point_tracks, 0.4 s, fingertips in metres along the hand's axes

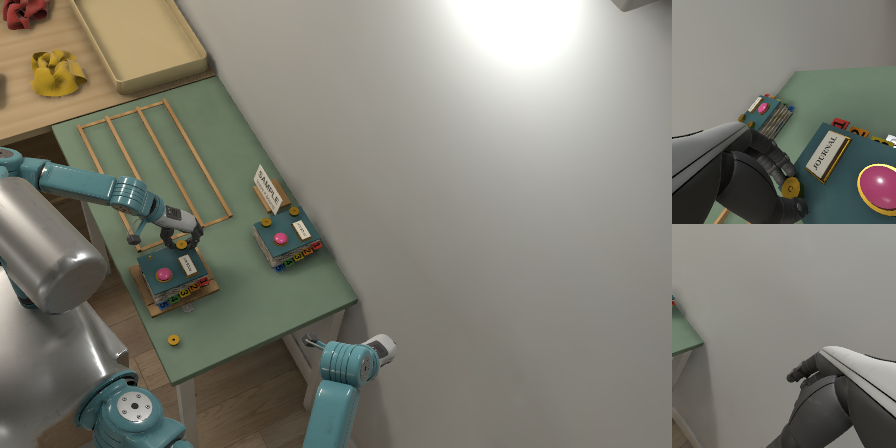R 62 275 1442, -12 55 82, 76 -48 43, 72, tips 15 -12 123, 16 106 124, 6 44 74. L -374 47 1833, -13 56 82, -96 12 -24, 26, tips 16 -26 125, 23 -67 125, 7 -67 125. Base. Camera 1665, 12 -56 -82
0: (378.3, 340.8, 1.343)
1: (349.5, 381.4, 1.422)
2: (385.3, 354.1, 1.462)
3 thumb: (0.015, -0.012, 0.123)
4 index: (0.016, 0.106, 0.124)
5 middle: (0.006, 0.044, 0.074)
10: (178.3, 214.2, 1.735)
11: (170.6, 243.7, 1.828)
12: (189.8, 241.4, 1.839)
13 thumb: (0.016, -0.026, 0.125)
14 index: (0.023, -0.067, 0.125)
15 middle: (0.007, -0.067, 0.125)
base: (0.000, 0.000, 0.000)

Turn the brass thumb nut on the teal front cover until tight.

0: (378.2, 341.1, 1.344)
1: (349.5, 381.6, 1.423)
2: (385.2, 354.5, 1.462)
10: (178.5, 213.9, 1.736)
11: (175.5, 248.9, 1.822)
12: (186.4, 235.3, 1.847)
